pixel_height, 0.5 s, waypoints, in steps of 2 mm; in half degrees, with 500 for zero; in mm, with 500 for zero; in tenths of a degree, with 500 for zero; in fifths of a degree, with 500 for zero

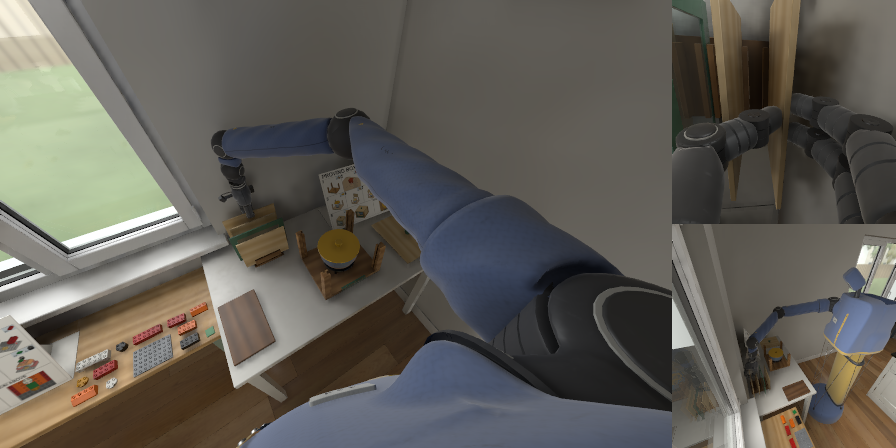R -393 730 739, -10 98 15, -51 -18 84, 1, tips 0 -12 176, 15 12 178, -15 11 178. Base. Head -23 47. Camera 912, 0 74 68, 100 0 0

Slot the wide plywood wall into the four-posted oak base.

R241193145499500499499t500513494i500490496m500489496 B500500500 E501500
